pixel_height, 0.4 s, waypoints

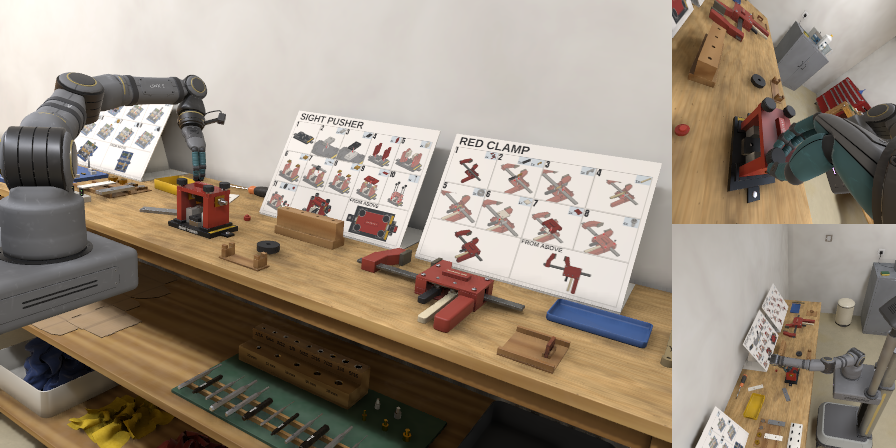R -310 303 1357, 1 100 0, 27 0 -96, 17, tips 12 25 104, 20 54 105, 6 54 105. Base. Camera 422, 2 28 96, 100 -7 0

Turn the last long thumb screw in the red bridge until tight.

R198172124500477500502t499499500i500502500m499502500 B500500500
